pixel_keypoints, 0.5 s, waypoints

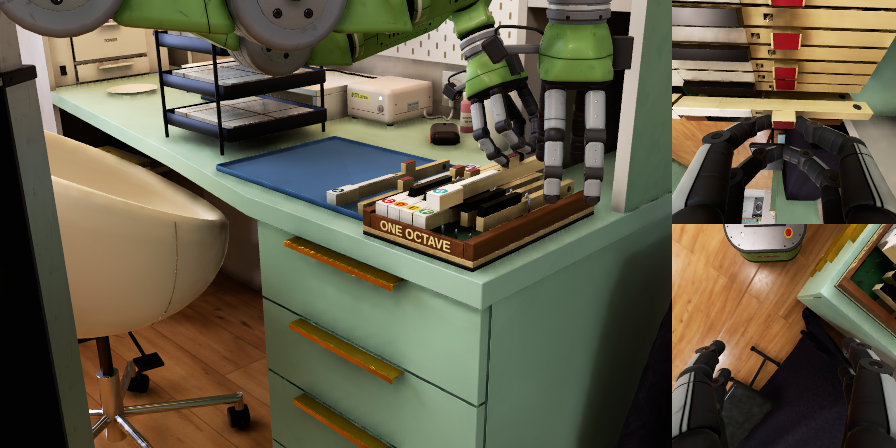R 238 -57 795, 3 94 35, 19 -35 92, 126, tips 18 -74 147, 18 74 147, -18 74 147, -18 -74 147. L 266 -105 1107, 34 94 -1, 73 -26 63, 19, tips 18 17 145, 18 -18 145, -18 -6 141, -18 4 141. Base. Camera 407, -3 -94 -35

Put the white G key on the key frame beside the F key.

R736241500733448500721389500 L653299507686412503676417511t500474487i500537480m500522487r500479487 B500500500
